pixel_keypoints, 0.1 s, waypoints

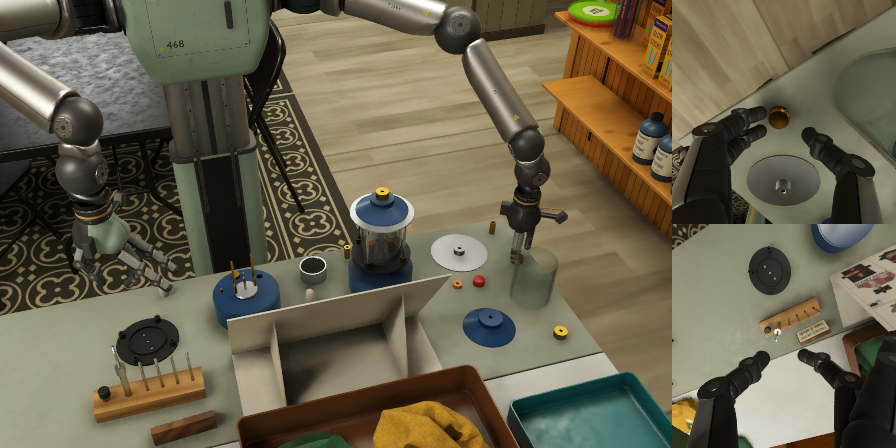R -393 98 1218, 1 78 63, 100 4 -8, 32, tips 0 -26 145, 23 103 129, 0 24 146, -23 103 129. L 437 61 1661, 2 77 64, -34 61 -72, 40, tips 0 30 145, 23 -28 147, 0 -28 147, -23 -102 130. Base. Camera 1146, -2 -78 -63

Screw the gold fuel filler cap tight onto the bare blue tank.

R264503500263580500294582500t500500501i500500500m500500500r500500500 L685479505676550504680524507t500501500i500500500m500500500r500498499 B500500500
